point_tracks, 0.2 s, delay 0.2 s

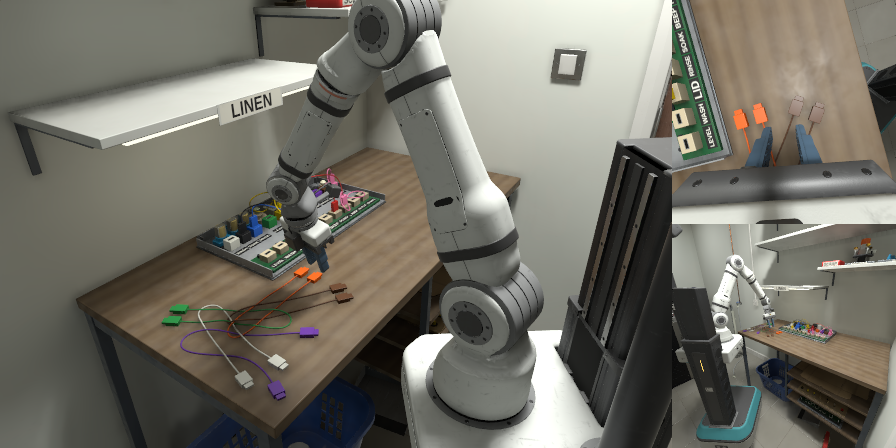R -40 83 1058, 22 73 65, 68 36 -64, 31. Base. Camera 651, -4 -88 -47
0: (302.3, 220.6, 0.980)
1: (309.1, 256.2, 1.074)
2: (324.3, 265.8, 1.042)
base: (0.000, 0.000, 0.000)

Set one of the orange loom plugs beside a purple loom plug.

0: (296.5, 220.6, 1.029)
1: (302.8, 253.8, 1.125)
2: (320.2, 260.2, 1.098)
